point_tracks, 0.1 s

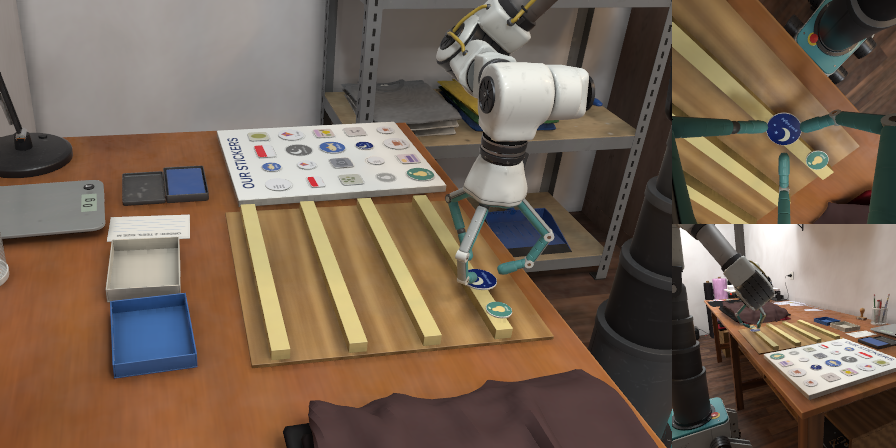R 207 86 1111, -6 86 50, 46 47 -76, 48, tips 0 -30 167, 26 15 167, -26 15 167. Base. Camera 636, 6 -86 -50
0: (490.2, 210.2, 1.050)
1: (463.5, 269.8, 1.136)
2: (491.1, 294.3, 1.085)
3: (0.000, -0.030, 0.167)
4: (0.026, 0.015, 0.167)
5: (-0.026, 0.015, 0.167)
base: (0.000, 0.000, 0.000)

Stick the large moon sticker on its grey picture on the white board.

0: (490.4, 212.6, 1.051)
1: (463.8, 272.1, 1.137)
2: (491.5, 296.7, 1.086)
4: (0.025, 0.015, 0.167)
5: (-0.026, 0.014, 0.167)
